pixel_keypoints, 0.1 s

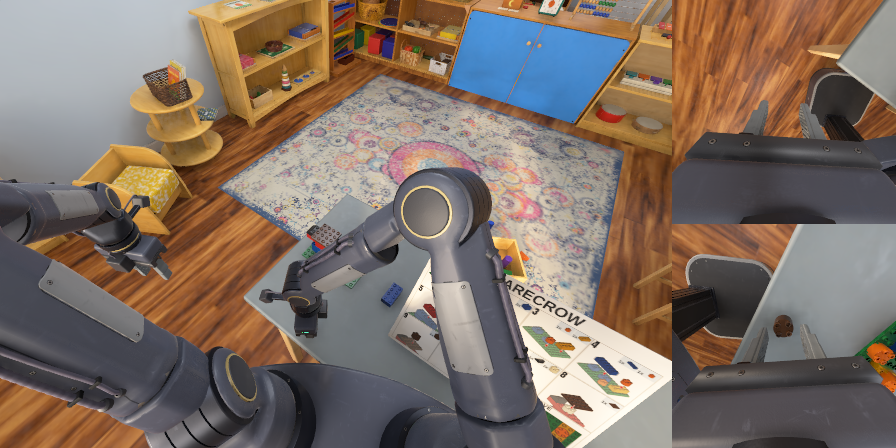R -64 253 727, 0 62 78, 2 -78 62, 46. L -414 109 654, 0 62 78, 98 15 -12, 45. Base. Camera 768, 0 -62 -78

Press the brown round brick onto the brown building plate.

R470618501 L289525500332573500307566500 B500500500
